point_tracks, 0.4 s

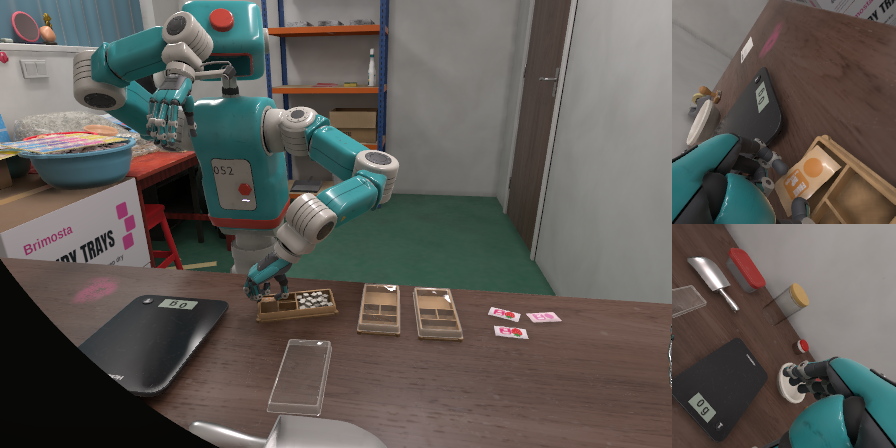R -239 -136 658, 1 93 36, -17 35 -92, 63, tips 10 -8 81, 14 69 82, 3 70 83, -8 70 80, -19 69 68. L -113 127 697, 3 94 34, 99 -6 9, 12, tips 11 -14 72, 11 -44 73, 4 -29 45, -7 -27 40, -14 -27 36. Camera 388, -1 -94 -35
0: (169.0, 51.6, 0.615)
1: (193.5, 131.1, 0.696)
2: (166.3, 139.9, 0.619)
3: (0.010, -0.008, 0.081)
4: (0.014, 0.069, 0.082)
5: (0.003, 0.070, 0.083)
6: (-0.008, 0.070, 0.080)
7: (-0.019, 0.069, 0.068)
10: (259.6, 231.9, 0.656)
11: (275.9, 299.5, 0.698)
12: (256.0, 301.0, 0.695)
13: (0.011, -0.014, 0.072)
14: (0.011, -0.044, 0.073)
15: (0.004, -0.029, 0.045)
16: (-0.007, -0.027, 0.040)
17: (-0.014, -0.027, 0.036)

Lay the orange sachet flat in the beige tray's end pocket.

0: (168.9, 51.6, 0.615)
1: (193.5, 131.1, 0.696)
2: (166.2, 139.8, 0.619)
10: (260.0, 235.4, 0.658)
11: (275.7, 302.5, 0.700)
12: (256.8, 303.8, 0.698)
